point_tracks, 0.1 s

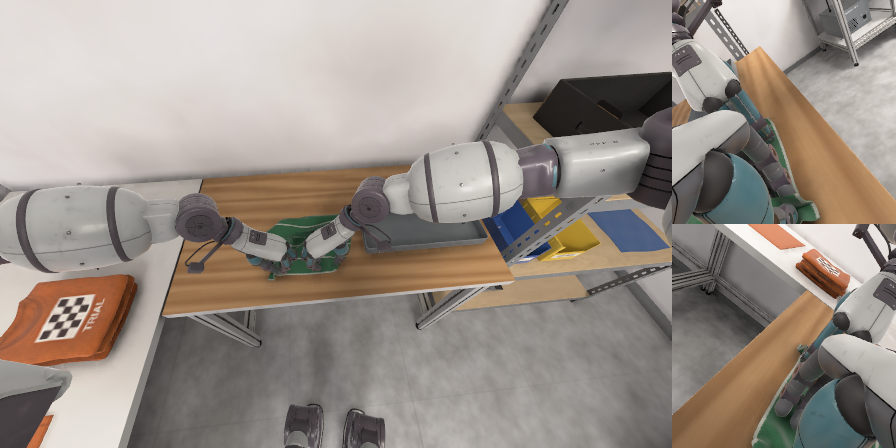R -28 109 670, 0 56 83, -98 18 -12, 35, tips 21 27 153, 30 84 154, 6 79 154. L -167 123 664, 1 57 82, -100 6 -3, 1, tips 22 -49 150, 30 -68 152, 6 -73 152. Camera 1433, 0 -57 -82
0: (323.6, 240.0, 0.571)
1: (334.6, 259.3, 0.674)
2: (315.8, 263.1, 0.667)
3: (0.021, 0.027, 0.153)
4: (0.030, 0.084, 0.154)
5: (0.006, 0.079, 0.154)
10: (265.0, 245.5, 0.566)
11: (272.1, 266.9, 0.663)
12: (279.6, 266.4, 0.664)
13: (0.022, -0.049, 0.150)
14: (0.030, -0.068, 0.152)
15: (0.006, -0.073, 0.152)

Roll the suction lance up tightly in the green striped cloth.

0: (322.3, 241.1, 0.574)
1: (332.3, 260.4, 0.676)
2: (315.3, 263.8, 0.670)
3: (0.022, 0.028, 0.153)
4: (0.030, 0.081, 0.154)
5: (0.006, 0.074, 0.154)
10: (266.7, 246.2, 0.568)
11: (273.7, 267.4, 0.666)
12: (280.8, 266.9, 0.666)
13: (0.022, -0.053, 0.149)
14: (0.030, -0.066, 0.152)
